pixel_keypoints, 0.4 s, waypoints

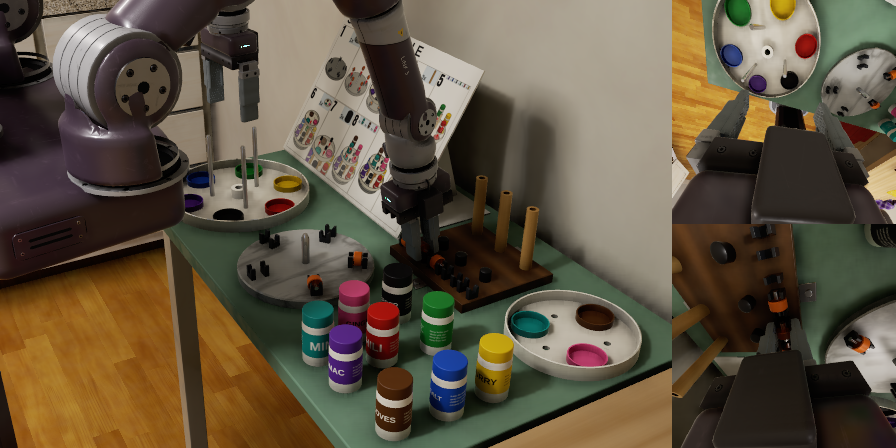R 132 34 1317, 14 82 55, -86 38 -35, 21. L -168 -195 1391, -1 88 48, 61 39 -69, 94. Base. Camera 704, 0 -88 -48

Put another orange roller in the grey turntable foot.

R562405492580499492561513493 L392211500415335500378305500 B500500500
